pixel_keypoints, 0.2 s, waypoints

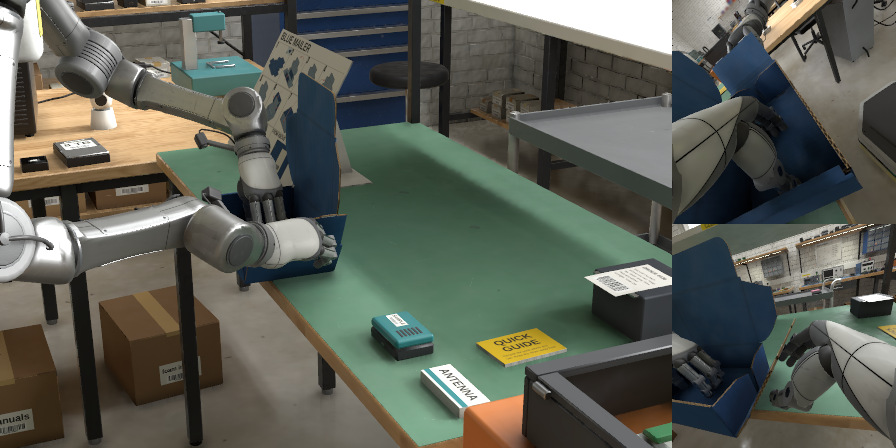R -68 46 1675, -4 34 94, 95 -28 14, 48, tips 13 19 134, 24 83 136, 6 82 135, -11 84 131. L -141 23 1904, 2 94 34, -35 -31 88, 78, tips 11 -3 134, 25 -98 136, 6 -96 135, -11 -100 132. Base. Camera 1477, -2 -94 -35

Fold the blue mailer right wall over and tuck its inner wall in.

R451499520431545519471527519t500500501i501500500m500500500r500500500 L418428501413508502429537500t500498500i500500500m500496501r500500500 B500500500
